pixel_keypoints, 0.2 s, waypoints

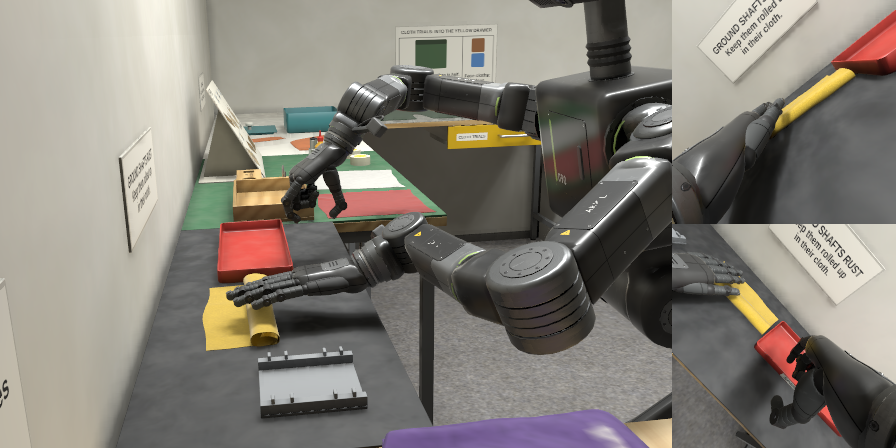R -38 -8 1274, 3 97 26, -92 13 -36, 36, tips 15 12 112, 15 82 113, 6 43 74, -10 40 66, -21 39 60. L -65 159 1065, -41 89 19, 90 37 22, 30, tips 56 -104 74, 26 -144 97, 4 -155 100, -17 -144 98, -40 -123 85. Base. Camera 1212, -3 -96 -26

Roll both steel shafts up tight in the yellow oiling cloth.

R476394500494489501463495499t500500500i500500500m500500501r500500500l500500500 L486558500t501500500m500500501r500500500l500500500 B500500500
